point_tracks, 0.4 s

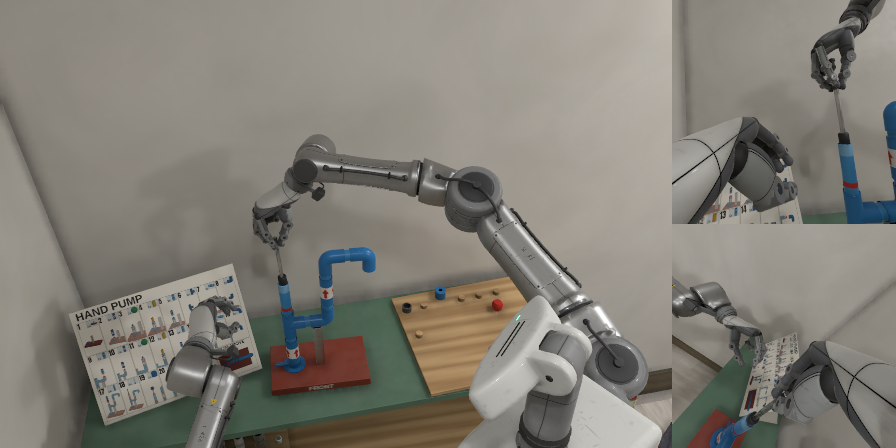R -136 39 1413, 6 81 59, -99 10 -5, 0, tips 17 42 135, 26 56 136, 7 60 136, -11 45 64. L -241 216 1429, 39 11 91, 40 88 -27, 22, tips 15 -32 134, 25 -70 136, 6 -69 135, -11 -44 71. Base. Camera 1300, -6 -81 -58
0: (269.3, 196.4, 1.342)
1: (279.8, 239.6, 1.413)
2: (271.1, 240.5, 1.412)
3: (0.017, 0.042, 0.135)
4: (0.026, 0.056, 0.136)
5: (0.007, 0.060, 0.136)
6: (-0.011, 0.045, 0.064)
10: (200.2, 318.0, 1.320)
11: (234.0, 324.7, 1.424)
12: (227.6, 308.1, 1.435)
13: (0.015, -0.032, 0.134)
14: (0.025, -0.070, 0.136)
15: (0.006, -0.069, 0.135)
16: (-0.011, -0.044, 0.071)
base: (0.000, 0.000, 0.000)

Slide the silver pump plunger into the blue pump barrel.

0: (269.6, 198.4, 1.346)
1: (280.1, 241.4, 1.417)
2: (271.4, 242.4, 1.416)
3: (0.017, 0.047, 0.133)
4: (0.025, 0.054, 0.134)
5: (0.007, 0.056, 0.134)
10: (200.2, 318.0, 1.319)
11: (234.0, 324.6, 1.423)
12: (227.6, 308.2, 1.435)
13: (0.016, -0.031, 0.134)
16: (-0.011, -0.044, 0.072)
